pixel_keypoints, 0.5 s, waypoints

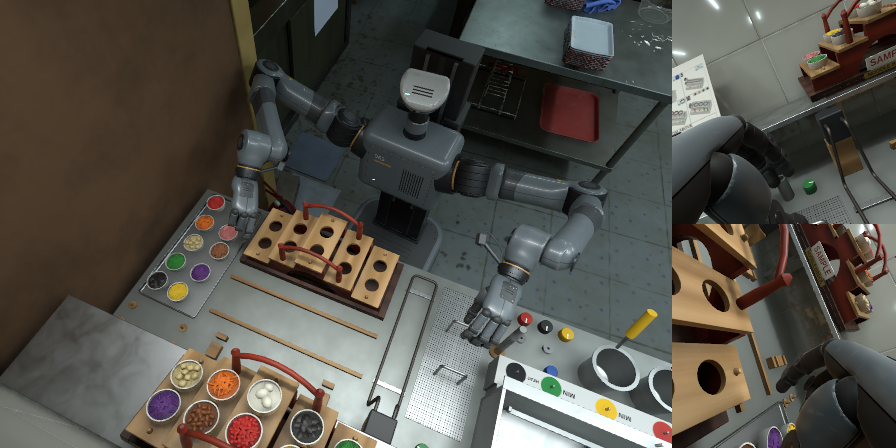R -257 7 1132, -40 69 61, 17 71 -69, 37, tips 17 10 123, 27 84 125, 6 44 75, -13 40 67. L 294 227 923, -41 72 56, 24 -51 82, 36, tips 17 -20 124, 26 -73 125, 6 -73 125, -15 -73 121. Base. Camera 1869, 3 -55 -84

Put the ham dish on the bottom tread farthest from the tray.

R397459557387490558394516563t500499500i500500500m500500500r500500500 L666601500631640497632664503t500500500i500499500m500500500r500500500
